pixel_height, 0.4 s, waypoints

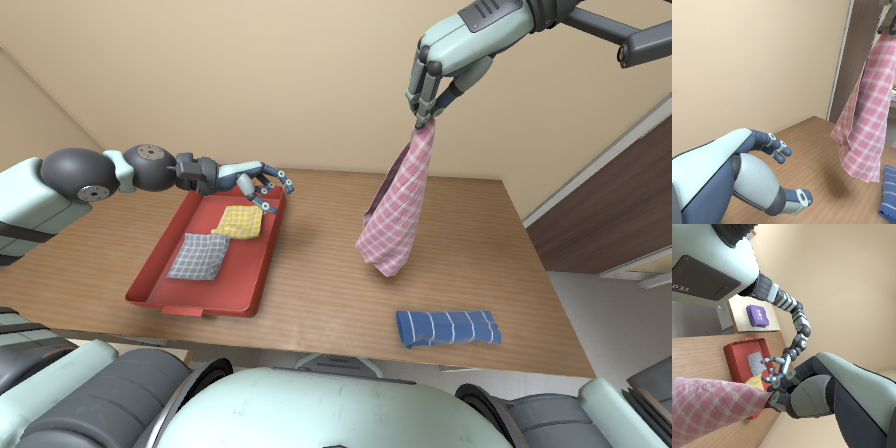R 107 152 271, -15 97 21, -97 -10 -24, 0, tips 15 34 105, 21 41 105, 5 34 103, -8 36 46. L -111 336 295, 70 64 -31, -42 1 -91, 45, tips 13 -10 105, 20 -68 105, 5 -69 105, -8 -34 55. Base. Head 5 55. Camera 638, 0 82 57, 100 0 0

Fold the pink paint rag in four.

R421118484502478500500t500522490i495488495m499495497r500499501 Lt500500500i500500500m500500500r500500499 B500500500
